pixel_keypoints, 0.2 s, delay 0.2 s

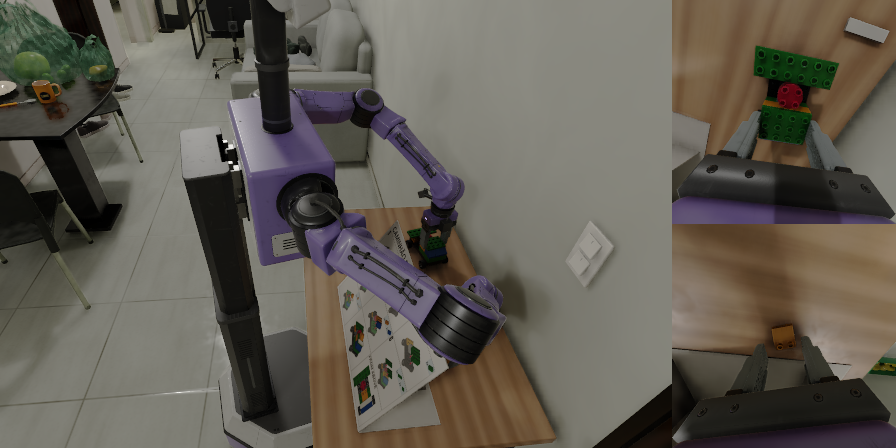R 280 327 987, -19 79 58, 44 60 -67, 48. L 311 55 1243, -2 76 66, 95 -20 26, 63. Base. Camera 934, 3 -75 -66

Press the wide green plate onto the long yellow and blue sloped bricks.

R628645502602675502618707502 L603481502605520501585527504 B500500500
